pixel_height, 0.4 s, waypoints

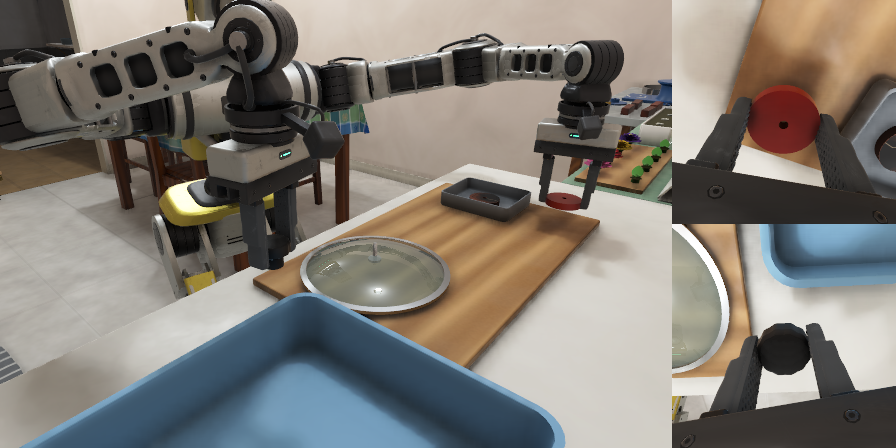R -70 227 438, 0 100 0, -53 0 -85, 36. L 371 276 704, 0 100 0, -85 0 53, 51. Base. Camera 339, 0 42 91, 100 1 0

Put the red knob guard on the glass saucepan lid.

R271247111500500500464 L530188090500500500490 B500500500
